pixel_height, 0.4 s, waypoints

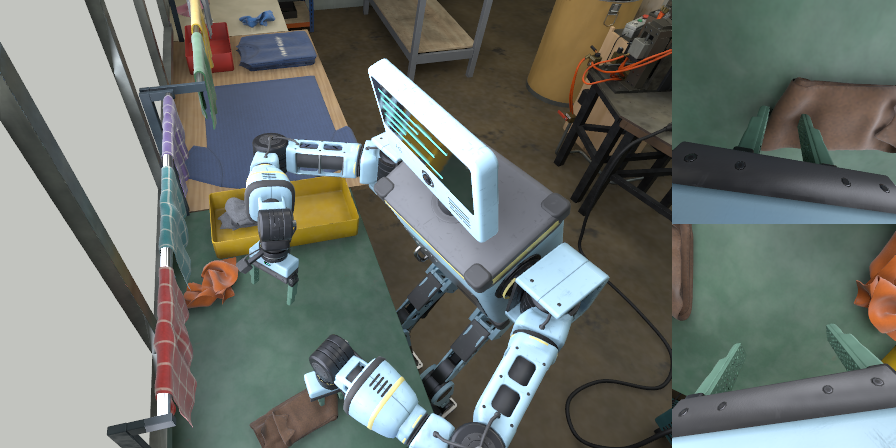R -142 941 618, -10 98 -15, -84 0 54, 100. L 5 1066 400, 0 100 0, -94 0 -34, 37. Base. Camera 1086, 1 75 66, 100 -2 0

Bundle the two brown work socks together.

R272288145 L327398016500499499483 B500500500
